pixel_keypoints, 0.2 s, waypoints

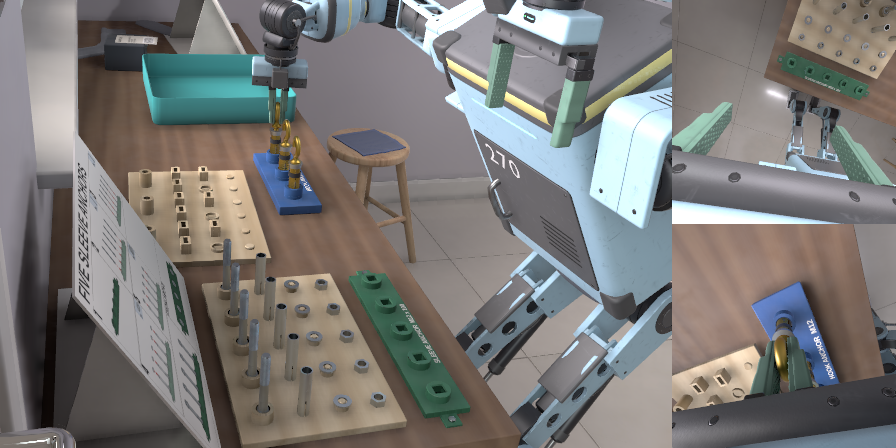R -124 -225 1604, -9 88 47, 99 4 12, 10. L 209 -119 838, -9 88 47, -41 -46 79, 110. Base. Camera 689, 9 -88 -47

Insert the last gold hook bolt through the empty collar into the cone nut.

R444257500437339503446342497 L713172500 B500500500
